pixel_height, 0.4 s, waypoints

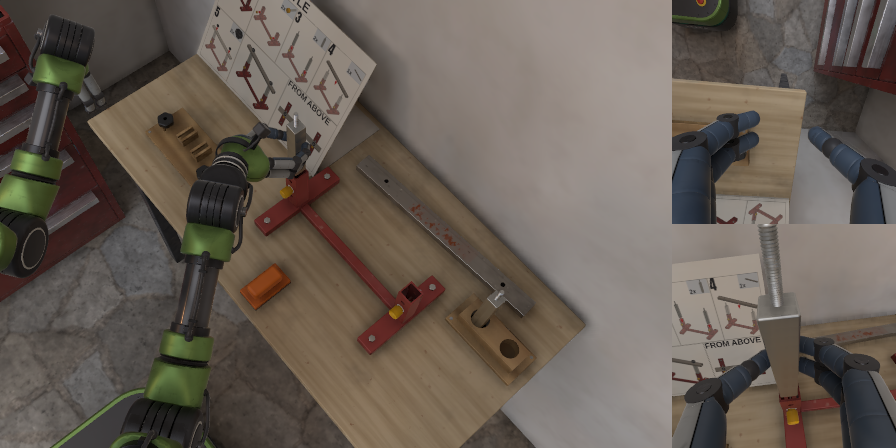R -34 1033 625, 70 47 54, 61 0 -79, 19, tips 0 -18 145, 12 18 147, -12 18 147. L -458 1136 797, 0 100 0, -65 0 76, 47, tips 0 32 145, 12 -32 146, -12 -32 146. Base. Camera 1270, 4 91 42, 100 -4 0

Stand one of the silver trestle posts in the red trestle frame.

R293147227500499499486t500520492i500480492m500480492 L084093135500500500501t500501500i500500500m500500500 B500500500
